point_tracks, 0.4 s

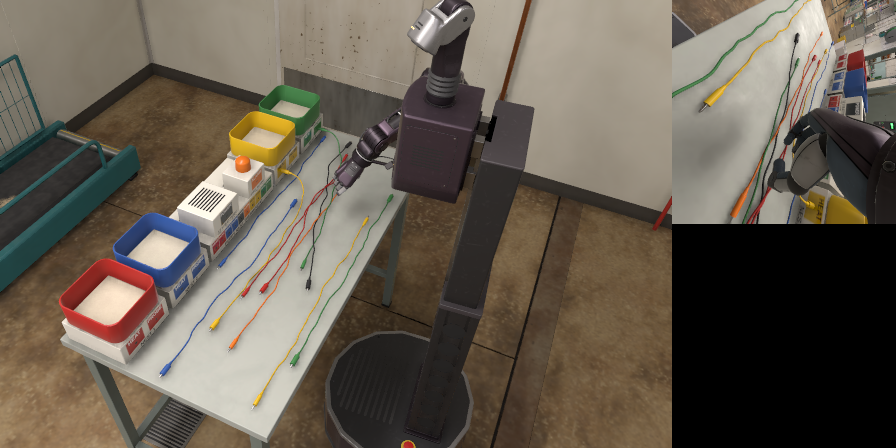R 26 -110 1796, -23 35 91, -62 66 -42, 13, tips 14 22 91, 14 57 92, 5 36 62, -8 34 55, -17 33 50. Base. Camera 1262, 4 -71 -70
0: (353.5, 170.6, 1.688)
1: (346.6, 184.1, 1.803)
2: (340.1, 190.8, 1.790)
3: (0.014, 0.022, 0.091)
4: (0.014, 0.057, 0.092)
5: (0.005, 0.036, 0.062)
6: (-0.008, 0.034, 0.055)
7: (-0.017, 0.033, 0.050)
base: (0.000, 0.000, 0.000)

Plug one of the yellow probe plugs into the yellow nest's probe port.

0: (356.3, 179.1, 1.670)
1: (354.8, 191.9, 1.787)
2: (345.5, 195.7, 1.779)
5: (0.005, 0.036, 0.061)
7: (-0.017, 0.032, 0.050)
